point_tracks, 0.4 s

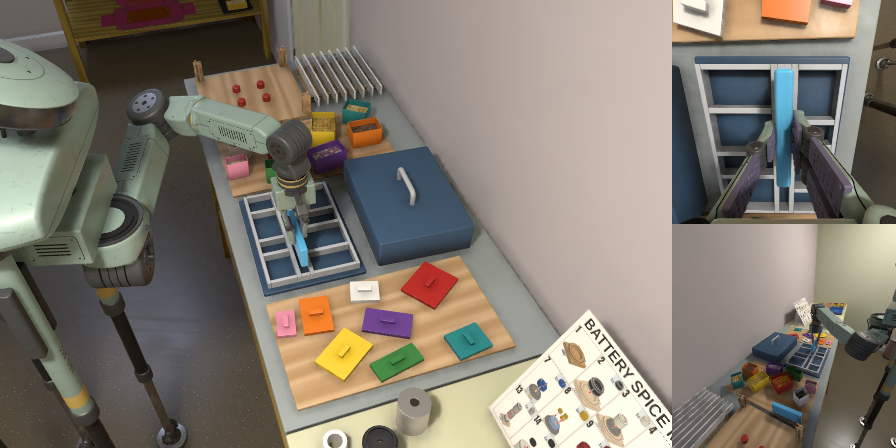R -87 16 1383, 2 71 70, -96 21 -19, 16. Base. Camera 1082, -1 -71 -70
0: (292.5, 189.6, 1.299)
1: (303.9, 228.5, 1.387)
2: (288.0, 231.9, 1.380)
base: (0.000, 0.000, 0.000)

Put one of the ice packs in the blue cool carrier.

0: (292.7, 197.7, 1.316)
1: (300.4, 236.3, 1.402)
2: (291.7, 238.2, 1.398)
